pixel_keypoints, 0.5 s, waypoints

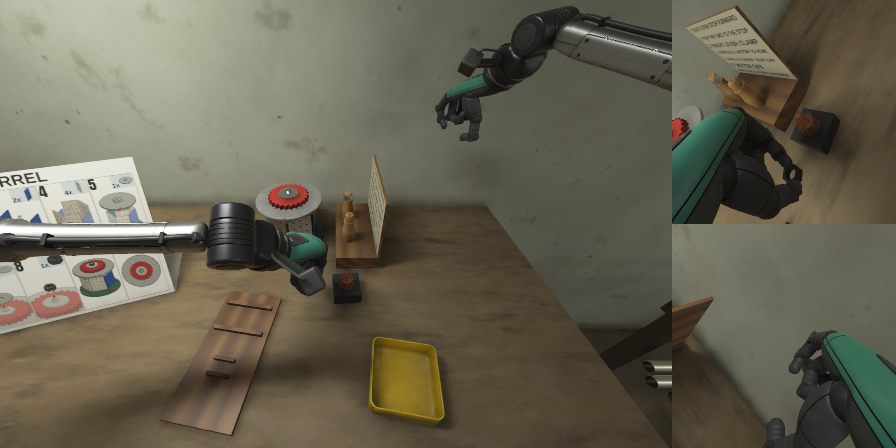R 260 -198 562, 8 70 71, -34 -65 68, 32, tips 16 14 108, 16 80 109, 6 43 74, -10 40 66, -21 39 59. L -47 110 474, 0 75 66, -57 54 -62, 7, tips 15 -31 124, 16 -60 125, 6 -45 63, -10 -43 56, -22 -42 51. Base. Head 0 36. Camera 496, 0 -76 -65

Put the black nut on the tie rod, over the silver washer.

R630277500621373504608361496t500500500i500500500m500500500r500501499l500500499 L446382668453465645457457636t501491498i501508498m500500500r500500500l500500500 B500500500
